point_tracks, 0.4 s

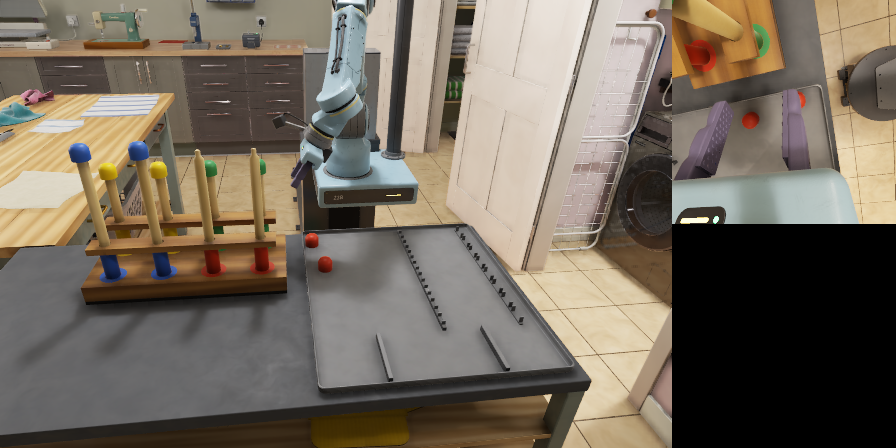R -93 -118 1050, -53 76 38, -8 -49 87, 46. Base. Camera 1478, 1 -87 -49
0: (321.5, 129.1, 1.004)
1: (295.1, 178.0, 1.021)
2: (295.0, 166.8, 1.079)
base: (0.000, 0.000, 0.000)

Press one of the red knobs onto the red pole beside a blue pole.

0: (332.2, 164.0, 1.064)
1: (309.9, 210.8, 1.086)
2: (310.0, 198.4, 1.144)
